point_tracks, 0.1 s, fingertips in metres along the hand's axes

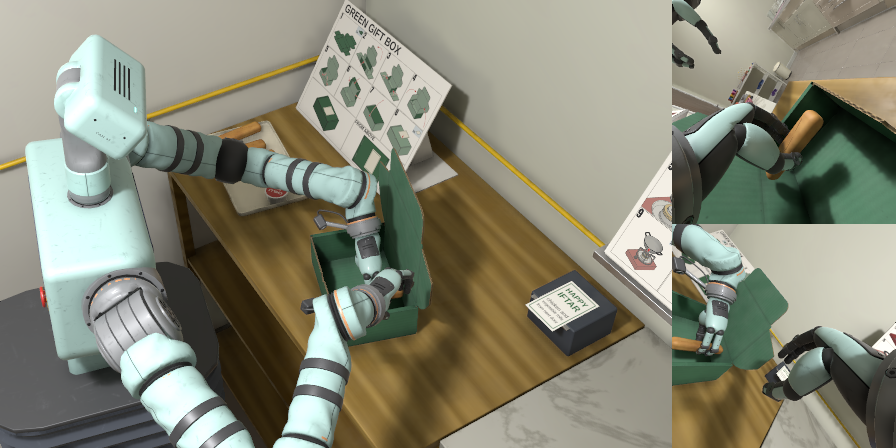R 95 127 1517, 27 42 86, 54 -81 23, 40, tips 12 13 105, 18 66 105, 4 66 105. L 71 131 1740, 17 79 59, -20 -56 80, 22, tips 13 -21 104, 18 -56 105, 3 -56 105. Base. Camera 1372, -2 -73 -69
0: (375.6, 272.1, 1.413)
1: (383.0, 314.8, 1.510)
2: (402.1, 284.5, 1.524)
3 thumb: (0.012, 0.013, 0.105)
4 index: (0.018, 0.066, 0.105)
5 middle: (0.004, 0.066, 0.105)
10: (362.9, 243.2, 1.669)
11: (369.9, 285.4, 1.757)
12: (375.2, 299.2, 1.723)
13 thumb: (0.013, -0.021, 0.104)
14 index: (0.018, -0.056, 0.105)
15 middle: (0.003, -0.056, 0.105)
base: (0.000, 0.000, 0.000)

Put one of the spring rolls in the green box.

0: (375.4, 271.8, 1.414)
1: (382.9, 314.5, 1.510)
2: (401.9, 284.3, 1.524)
10: (362.6, 259.2, 1.699)
11: (370.7, 302.6, 1.780)
12: (374.1, 311.5, 1.758)
13 thumb: (0.013, -0.025, 0.103)
14 index: (0.018, -0.052, 0.104)
15 middle: (0.003, -0.055, 0.105)
